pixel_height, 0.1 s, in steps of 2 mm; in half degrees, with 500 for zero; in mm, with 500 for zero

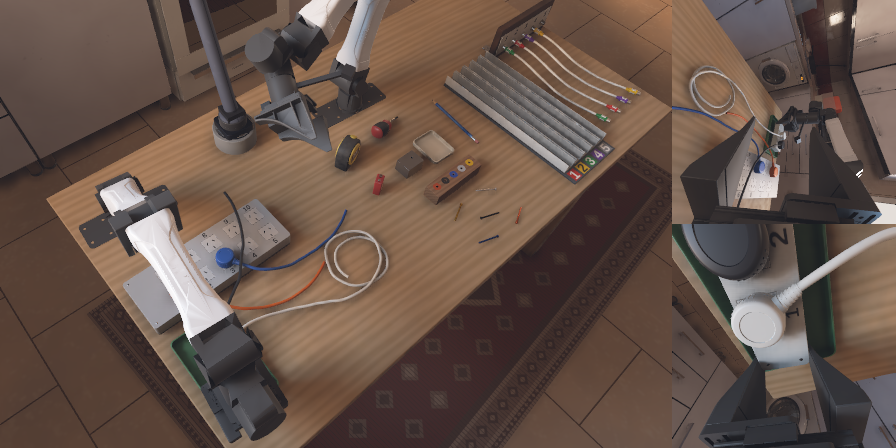R -113 926 245, 5 100 -7, 83 -1 56, 55. L 18 731 649, 28 26 -92, -41 -84 -36, 71. Camera 1761, 5 84 54, 100 -6 0

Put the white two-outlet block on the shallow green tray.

R237388413500500500490 L319139515500500500500
